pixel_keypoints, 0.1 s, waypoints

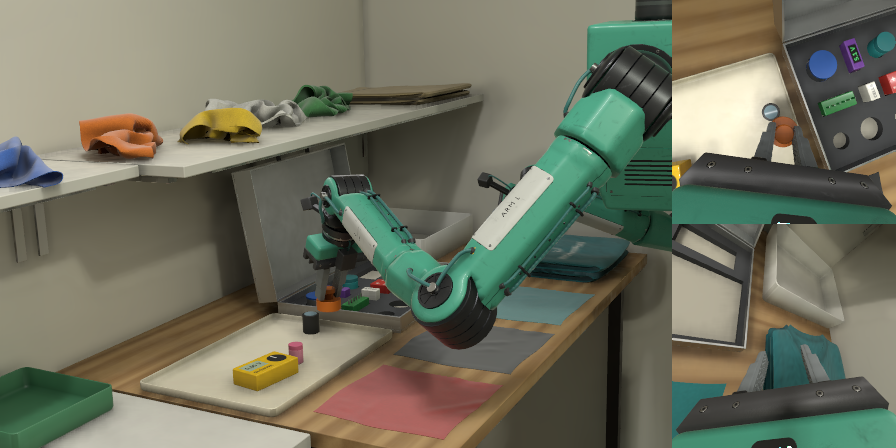R 343 15 2104, -32 43 84, 23 -83 51, 49. L -14 125 1764, -16 84 51, 85 -14 51, 24. Base. Camera 585, -4 -98 -21

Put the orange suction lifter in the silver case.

R678472500650528500654489500 L523511518520587516503592518
